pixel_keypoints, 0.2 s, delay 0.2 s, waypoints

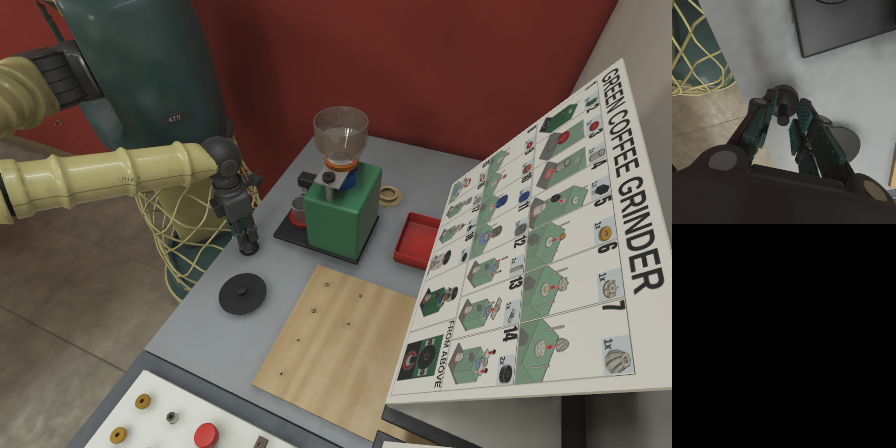R -229 22 879, 2 66 75, 56 61 -56, 28. Camera 1491, -2 -66 -75

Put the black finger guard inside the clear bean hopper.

R397459499406507491409515507
